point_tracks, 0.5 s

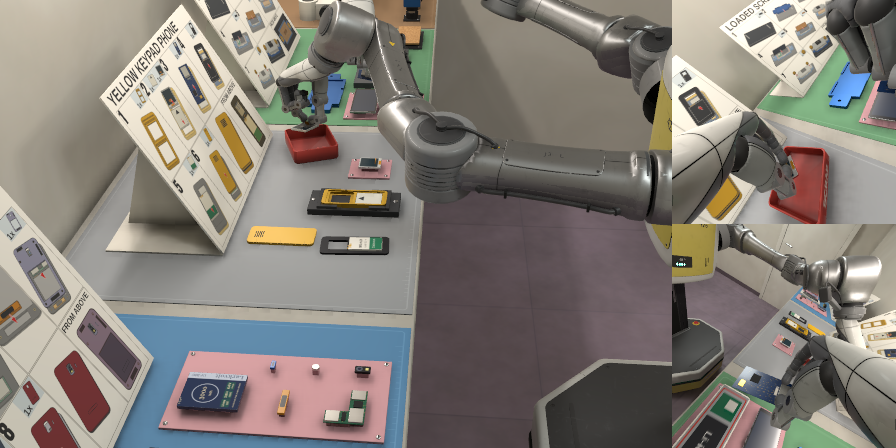R 70 -297 1672, 15 85 51, -13 53 -84, 7, tips 17 34 123, 18 67 124, 7 48 68, -11 47 60. L -53 -192 1590, 4 85 53, 80 29 -53, 0, tips 18 -41 122, 19 -61 124, 7 -48 68, -11 -46 61. Base. Camera 740, -4 -85 -53
0: (362.0, 12.9, 1.611)
1: (371.0, 69.5, 1.684)
2: (369.7, 74.8, 1.661)
3: (0.017, 0.034, 0.123)
4: (0.018, 0.067, 0.124)
5: (0.007, 0.048, 0.068)
6: (-0.011, 0.047, 0.060)
10: (302.6, 59.8, 1.526)
11: (310.6, 121.9, 1.585)
12: (302.3, 119.4, 1.595)
13: (0.018, -0.041, 0.122)
14: (0.019, -0.061, 0.124)
15: (0.007, -0.048, 0.068)
16: (-0.011, -0.046, 0.061)
base: (0.000, 0.000, 0.000)

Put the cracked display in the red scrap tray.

0: (362.0, 12.8, 1.611)
1: (370.8, 70.1, 1.680)
2: (369.9, 74.0, 1.664)
3: (0.018, 0.049, 0.118)
4: (0.021, 0.052, 0.117)
6: (-0.011, 0.047, 0.061)
10: (303.5, 64.6, 1.531)
11: (311.1, 126.2, 1.590)
12: (302.8, 123.7, 1.600)
13: (0.018, -0.044, 0.121)
14: (0.020, -0.058, 0.122)
15: (0.007, -0.047, 0.072)
16: (-0.011, -0.045, 0.064)
